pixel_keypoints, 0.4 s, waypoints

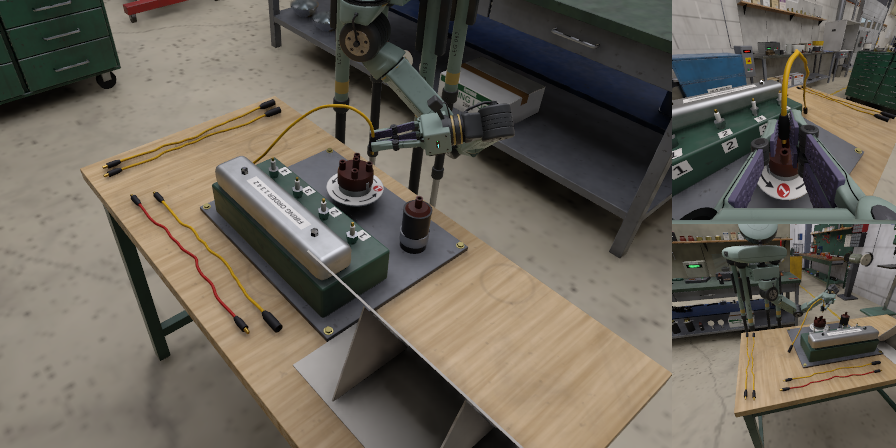R 94 -175 1212, -98 14 16, 2 -67 74, 14. Base. Camera 864, 1 -74 -67

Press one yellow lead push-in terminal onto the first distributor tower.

R596371508541389512541381504
